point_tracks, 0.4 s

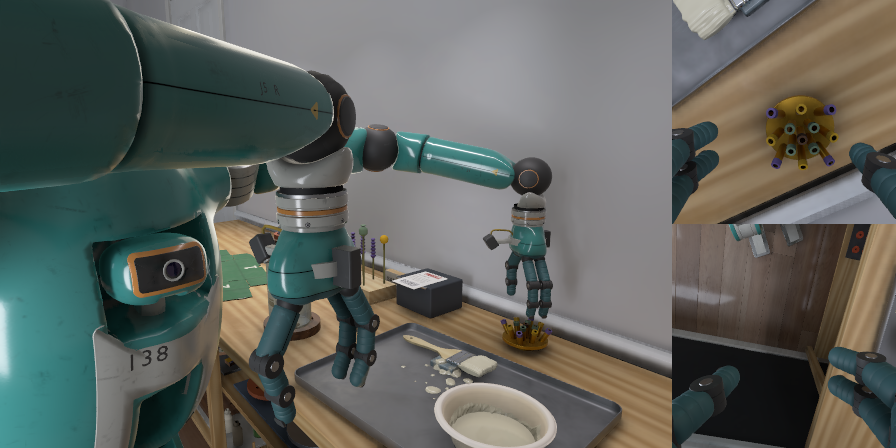R -15 145 422, 3 98 20, 66 -17 73, 65, tips 0 -42 146, 12 41 147, -12 40 147. L 362 144 906, 3 98 20, -4 -20 98, 97, tips 0 58 146, 12 -56 147, -12 -57 147. Base. Camera 447, -3 -98 -21
0: (313.2, 254.8, 0.398)
1: (283.1, 405.1, 0.391)
2: (348.6, 365.5, 0.453)
3: (0.000, -0.042, 0.146)
4: (0.012, 0.041, 0.147)
5: (-0.012, 0.040, 0.147)
10: (526.0, 236.8, 0.882)
11: (510.1, 287.2, 0.964)
12: (536.5, 308.8, 0.849)
13: (0.000, 0.058, 0.146)
14: (0.012, -0.056, 0.147)
15: (-0.012, -0.057, 0.147)
base: (0.000, 0.000, 0.000)

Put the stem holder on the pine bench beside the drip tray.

0: (313.2, 254.9, 0.398)
1: (282.8, 405.4, 0.391)
2: (348.7, 365.5, 0.453)
3: (0.000, -0.043, 0.146)
5: (-0.012, 0.041, 0.147)
10: (529.6, 239.5, 0.904)
11: (510.7, 288.7, 0.985)
12: (544.1, 309.5, 0.871)
14: (0.012, -0.057, 0.147)
